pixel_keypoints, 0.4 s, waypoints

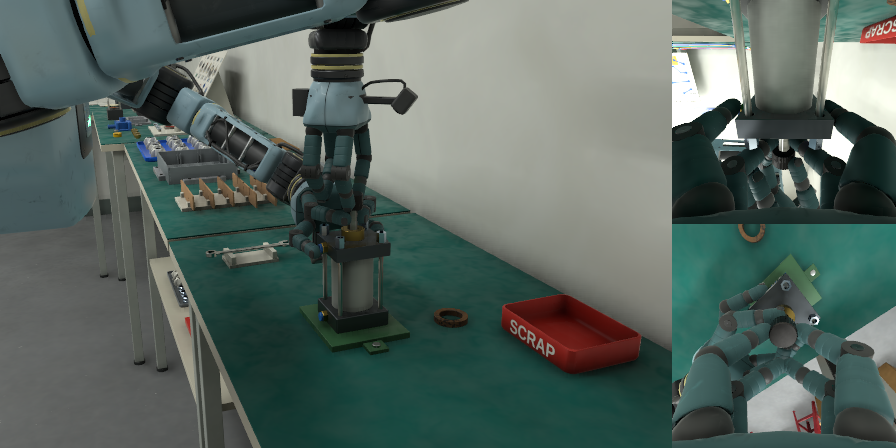R 2 -35 774, 1 96 29, -33 27 -90, 19, tips 19 -18 130, 19 17 130, -19 5 126, -19 -5 126. L 18 9 786, 36 34 -87, 93 -12 34, 70, tips 18 39 131, 19 -47 131, -19 -10 131, -19 11 131. Base. Camera 359, -1 -96 -29

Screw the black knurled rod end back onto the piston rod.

R512300514521451495502452534t500527487i500462477m500476484r500524484 L480464501541504498485514504t500472493i500543490m500533479r500467479 B500500500
